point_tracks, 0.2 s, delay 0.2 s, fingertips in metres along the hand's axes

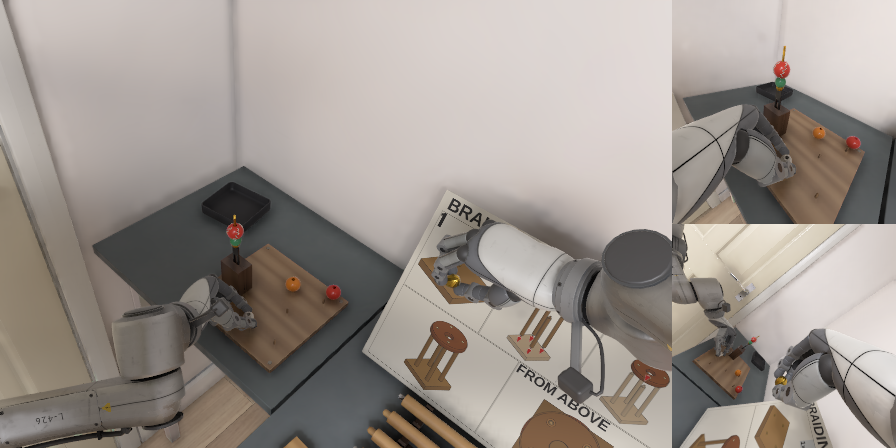R 146 70 645, -26 28 93, -69 -72 3, 8, tips 17 39 134, 26 64 135, 7 62 135, -11 47 60. L -146 150 868, 55 43 72, 36 65 -67, 4, tips 16 -37 135, 17 -65 136, 7 -48 70, -11 -46 62. Base. Camera 737, 10 -74 -67
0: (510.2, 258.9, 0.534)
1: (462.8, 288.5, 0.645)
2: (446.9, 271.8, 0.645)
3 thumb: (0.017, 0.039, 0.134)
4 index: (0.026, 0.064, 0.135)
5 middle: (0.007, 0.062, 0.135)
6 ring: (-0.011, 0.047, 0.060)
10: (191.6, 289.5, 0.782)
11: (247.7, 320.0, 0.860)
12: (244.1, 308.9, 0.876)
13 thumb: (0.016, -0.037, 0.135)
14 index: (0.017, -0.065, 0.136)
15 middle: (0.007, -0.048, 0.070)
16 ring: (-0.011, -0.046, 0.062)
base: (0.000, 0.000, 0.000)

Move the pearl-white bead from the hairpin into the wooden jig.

0: (510.1, 258.8, 0.534)
1: (460.4, 286.0, 0.645)
2: (449.1, 274.0, 0.645)
3 thumb: (0.016, 0.047, 0.132)
4 index: (0.024, 0.058, 0.133)
5 middle: (0.007, 0.060, 0.134)
10: (192.0, 293.5, 0.788)
11: (247.4, 322.5, 0.867)
12: (244.4, 313.1, 0.881)
13 thumb: (0.016, -0.046, 0.132)
14 index: (0.018, -0.058, 0.134)
